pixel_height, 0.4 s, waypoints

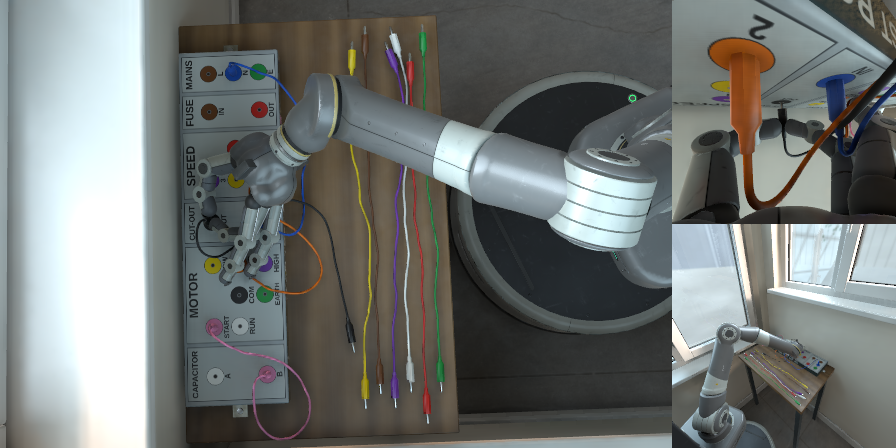R -209 1302 159, -68 53 -50, 53 -11 -84, 3, tips 0 -15 159, 30 95 176, 0 12 163, -30 94 176. Base. Camera 1373, -1 99 12, 100 1 0

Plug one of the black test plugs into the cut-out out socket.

R210219071500500500497t500510494i500500501m500485490r500499500 B500500500
